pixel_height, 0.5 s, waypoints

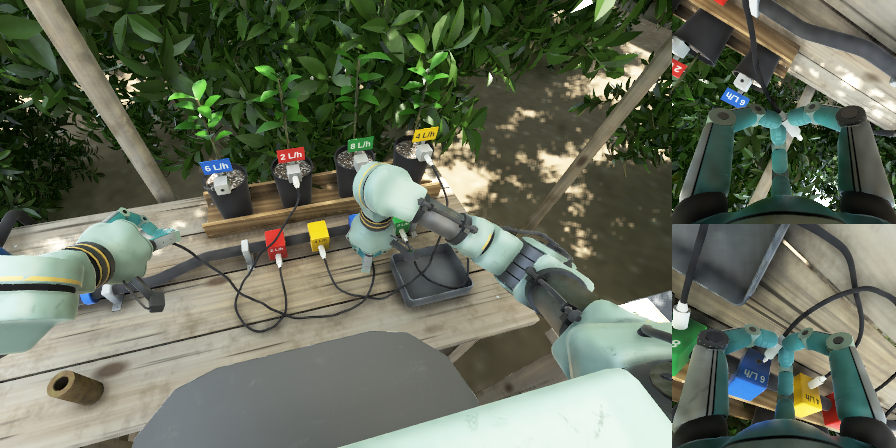R 71 588 377, -2 100 8, -94 1 -33, 4, tips 0 -16 132, 5 4 133, -5 6 133. L -313 428 319, -4 63 77, -39 70 -60, 6, tips 0 13 131, 8 -7 131, -3 -9 131. Base. Camera 636, 0 78 63, 100 0 0

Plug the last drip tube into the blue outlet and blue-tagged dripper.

R363251039490503499503t500517489i479488479m520486479 L155234209500500500494t500484490i482513483m513515484 B500500500
